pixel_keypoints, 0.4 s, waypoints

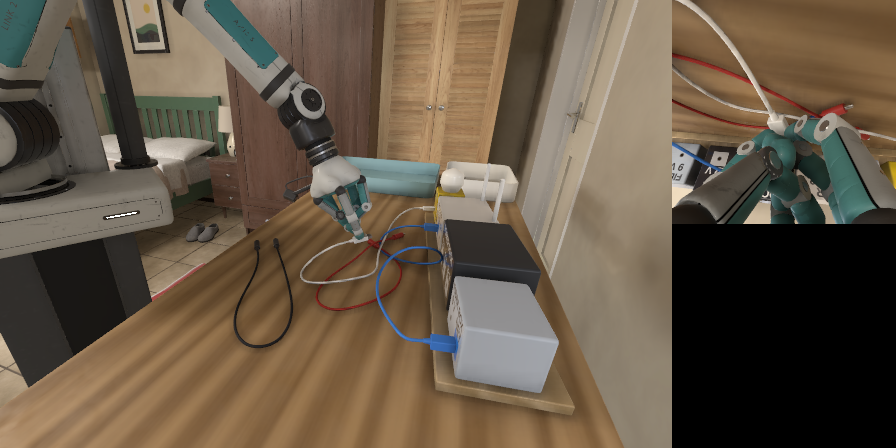R 44 14 634, 42 89 17, 85 -46 27, 24, tips 0 32 88, 9 2 142, -3 -11 124, 8 -14 107, -12 -6 145. Base. Camera 1162, 1 -92 -40

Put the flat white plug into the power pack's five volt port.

R478424516495513529512494549t500496511i484498490m490494484r504497487l517506488 B500500500
